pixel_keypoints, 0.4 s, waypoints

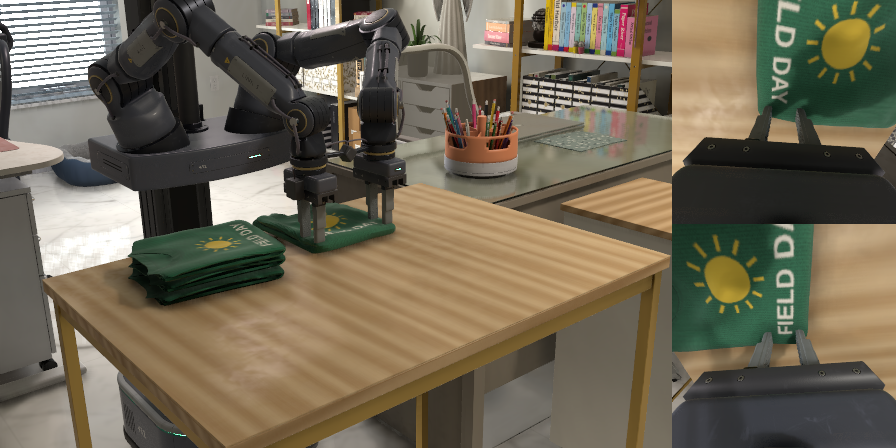R -45 17 1500, 4 94 33, 61 24 -76, 34. L 89 -18 1595, 3 95 32, -60 -24 76, 34. Base. Camera 531, -3 -95 -32

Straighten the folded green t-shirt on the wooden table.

R474426502468512501484522501 L542403501 B500500500
